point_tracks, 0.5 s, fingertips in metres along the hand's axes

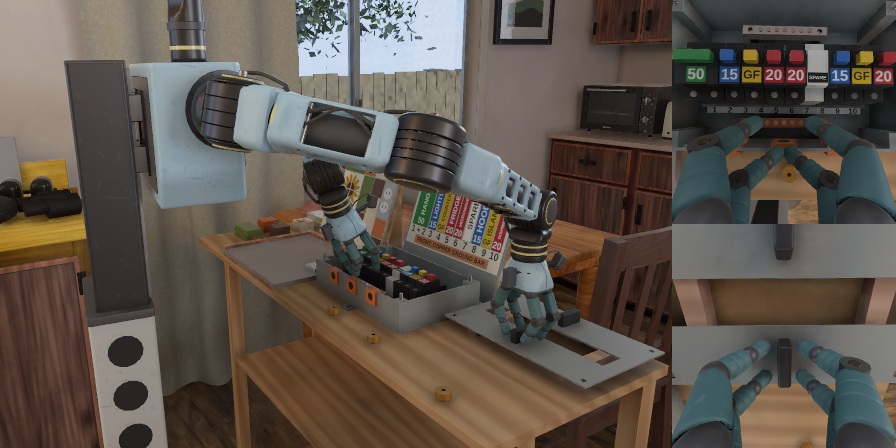R 330 187 1041, 2 97 26, 52 21 -83, 27, tips 19 -22 131, 19 22 131, -19 21 131, -19 -21 131. L 51 87 1241, 34 84 43, 52 21 -83, 43, tips 19 30 131, 19 -30 131, -19 -7 131, -19 7 131. Base. Camera 497, -2 -96 -26
0: (526.7, 264.3, 1.010)
1: (511.9, 324.0, 1.060)
2: (532.9, 333.7, 1.021)
3 thumb: (0.019, -0.022, 0.131)
4 index: (0.019, 0.022, 0.131)
5 middle: (-0.019, 0.021, 0.131)
6 ring: (-0.019, -0.021, 0.131)
10: (340.2, 215.9, 1.190)
11: (367.6, 268.3, 1.215)
12: (351.0, 260.2, 1.268)
13 thumb: (0.019, 0.030, 0.131)
14 index: (0.019, -0.030, 0.131)
15 middle: (-0.019, -0.007, 0.131)
16 ring: (-0.019, 0.007, 0.131)
base: (0.000, 0.000, 0.000)

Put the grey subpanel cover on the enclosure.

0: (526.6, 264.4, 1.009)
1: (514.2, 325.1, 1.056)
2: (530.4, 332.6, 1.025)
3 thumb: (0.019, -0.017, 0.131)
4 index: (0.019, 0.016, 0.131)
5 middle: (-0.019, 0.016, 0.131)
6 ring: (-0.019, -0.017, 0.131)
10: (338.9, 212.5, 1.185)
11: (365.4, 264.8, 1.212)
12: (350.0, 257.6, 1.259)
13 thumb: (0.019, 0.027, 0.131)
14 index: (0.019, -0.027, 0.131)
15 middle: (-0.019, -0.027, 0.131)
16 ring: (-0.019, 0.027, 0.131)
